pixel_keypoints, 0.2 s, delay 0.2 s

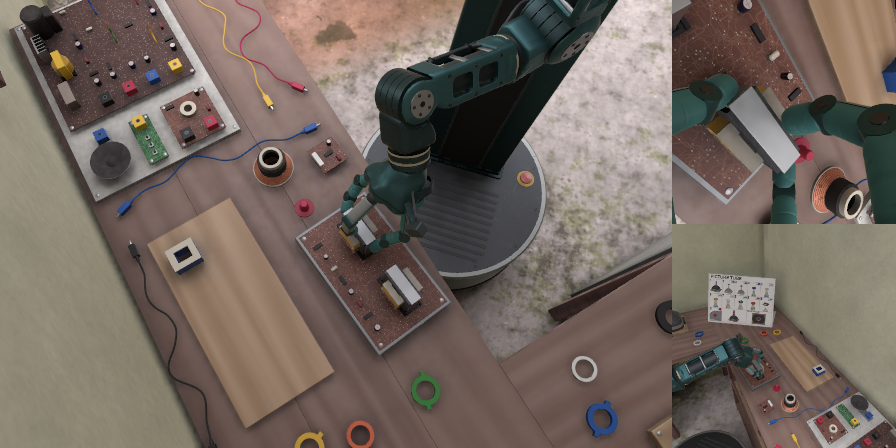R 29 9 882, -53 60 60, -82 -55 -16, 47, tips 0 -43 152, 7 4 142, -39 22 152. Base. Camera 933, 0 -31 -95

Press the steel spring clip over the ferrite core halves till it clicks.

R561436502530521501504495504t500529491i500500500m539484484 B500500500
